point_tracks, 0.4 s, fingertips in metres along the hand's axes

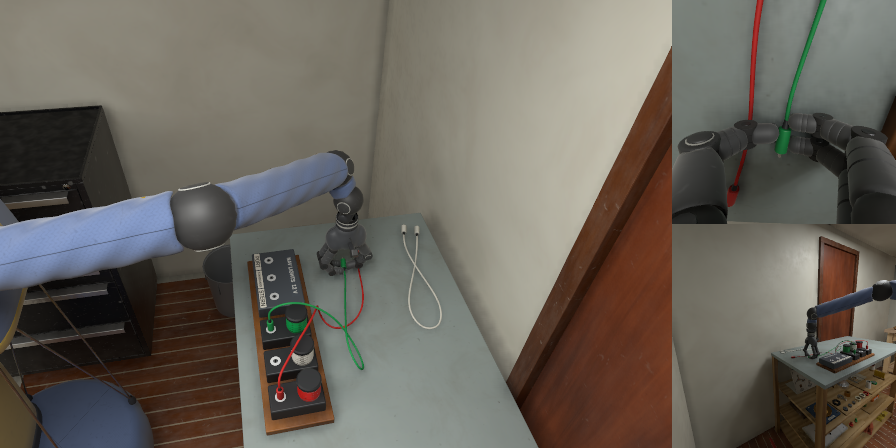R 23 130 1431, -3 72 69, -98 12 -17, 10, tips 0 -17 156, 15 14 157, -15 15 158. Base. Camera 1056, 3 -74 -67
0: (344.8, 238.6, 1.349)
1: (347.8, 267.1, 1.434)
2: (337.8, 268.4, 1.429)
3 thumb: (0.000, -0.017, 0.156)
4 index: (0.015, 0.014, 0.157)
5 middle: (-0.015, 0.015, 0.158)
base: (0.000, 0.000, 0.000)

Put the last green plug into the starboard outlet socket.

0: (345.1, 239.5, 1.348)
1: (346.5, 268.1, 1.433)
2: (339.6, 269.1, 1.429)
3 thumb: (0.000, -0.004, 0.150)
4 index: (0.015, 0.004, 0.154)
5 middle: (-0.015, 0.004, 0.154)
